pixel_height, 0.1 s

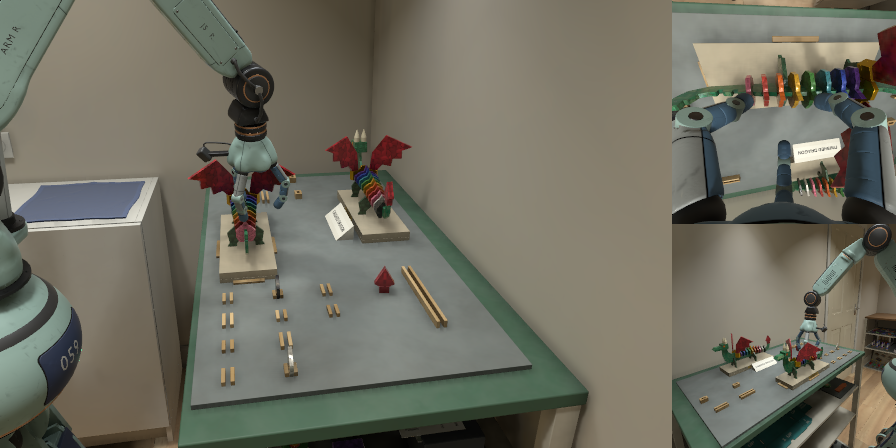R -162 387 1014, -3 98 18, 34 -16 93, 76, tips 0 -47 146, 40 23 147, -39 23 147. Base. Camera 514, 0 39 92, 100 -1 0

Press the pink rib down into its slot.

R254199137499501499486t500509500i491495500m507496500 B500500500
